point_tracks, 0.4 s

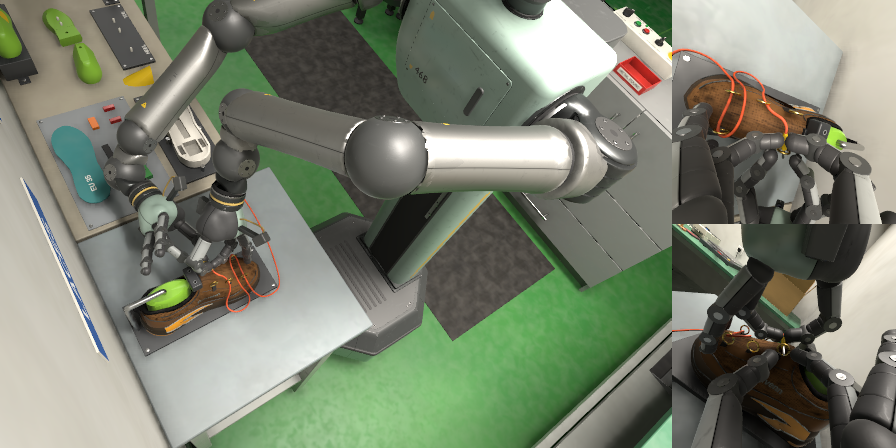R -267 63 885, 67 71 -21, -37 8 -92, 13, tips 0 -16 145, 23 102 129, 0 15 147, -23 102 129. L -236 85 877, -31 83 46, -46 30 -84, 0, tips 0 11 128, 23 -85 142, 0 -7 130, -23 -85 141. Base. Camera 1779, 20 -47 -86
0: (157.2, 211.5, 0.911)
1: (200.2, 254.9, 0.901)
2: (188.7, 257.5, 0.870)
3: (0.000, -0.016, 0.145)
4: (0.023, 0.102, 0.129)
5: (0.000, 0.015, 0.147)
6: (-0.023, 0.102, 0.129)
10: (221.8, 214.7, 0.821)
11: (205.7, 270.3, 0.869)
12: (213.0, 266.2, 0.886)
13: (0.000, 0.011, 0.128)
14: (0.023, -0.085, 0.142)
15: (0.000, -0.007, 0.130)
16: (-0.023, -0.085, 0.141)
base: (0.000, 0.000, 0.000)

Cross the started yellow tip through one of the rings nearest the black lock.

0: (157.2, 211.8, 0.910)
1: (200.2, 255.2, 0.901)
2: (188.7, 257.8, 0.870)
3: (0.000, -0.015, 0.145)
5: (0.000, 0.016, 0.146)
10: (218.6, 212.7, 0.825)
11: (202.5, 268.4, 0.871)
12: (209.9, 264.5, 0.888)
13: (0.000, 0.008, 0.127)
14: (0.023, -0.084, 0.142)
15: (0.000, -0.004, 0.128)
16: (-0.023, -0.085, 0.142)
